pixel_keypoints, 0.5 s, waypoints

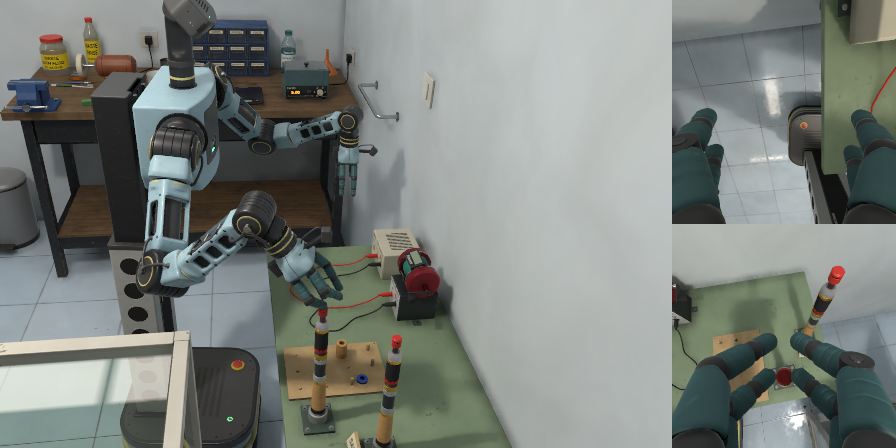R -13 136 1149, 60 69 40, -2 52 -86, 10, tips 19 -13 131, 19 13 131, -19 15 131, -19 -16 131. L 34 -134 1922, -5 85 52, 4 52 -85, 112, tips 19 66 131, 19 -66 131, -19 -66 131, -19 66 131. Base. Camera 1810, 5 -85 -52

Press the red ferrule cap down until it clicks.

R454545502493602499492611506t500509500i500491500m500491500r500507500 L512386500510451500508423500 B500500500
